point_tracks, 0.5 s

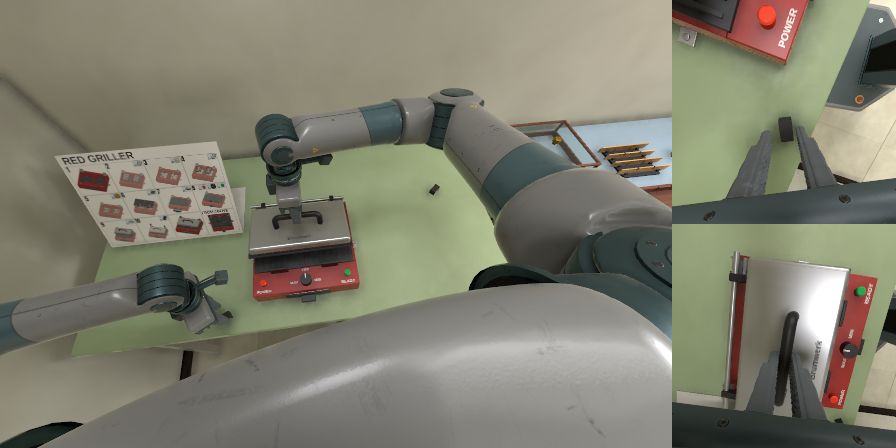R -103 -22 686, 0 49 87, 14 87 -48, 16. L -315 241 696, 0 49 87, 59 70 -39, 34. Base. Camera 780, 0 -48 -87
0: (289.0, 187.3, 0.581)
1: (295.5, 209.2, 0.694)
2: (296.4, 220.6, 0.677)
10: (197.0, 303.0, 0.591)
11: (222.0, 321.2, 0.685)
12: (213.7, 304.4, 0.706)
base: (0.000, 0.000, 0.000)

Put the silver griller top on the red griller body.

0: (292.4, 187.5, 0.584)
1: (297.4, 211.7, 0.694)
2: (297.9, 218.2, 0.684)
10: (196.9, 303.2, 0.591)
11: (222.0, 321.4, 0.685)
12: (213.6, 304.5, 0.706)
